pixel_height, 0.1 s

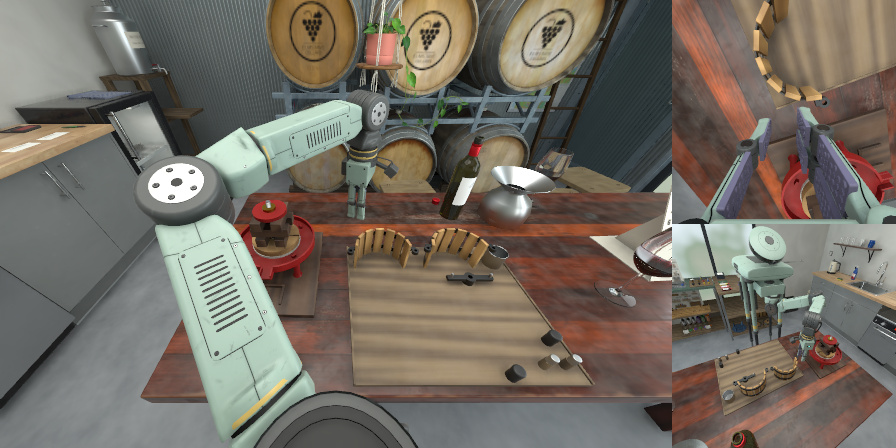R 61 363 499, 0 100 0, -36 0 -93, 28. Base. Head 0 40. Camera 555, 0 64 77, 100 0 0

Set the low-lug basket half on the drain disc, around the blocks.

R373212171500473499500
